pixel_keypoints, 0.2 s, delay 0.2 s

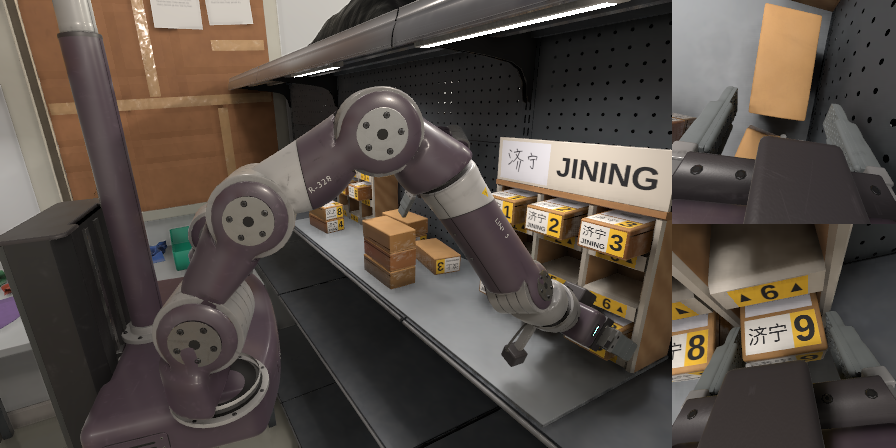R 406 171 600, 77 40 49, 41 27 -87, 82. L 226 -45 1054, -20 64 74, 89 -20 42, 91. Base. Camera 423, -6 -95 -31

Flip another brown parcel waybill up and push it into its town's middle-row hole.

R719628500726638500791688500 L590446533589485530558496531 B500500500
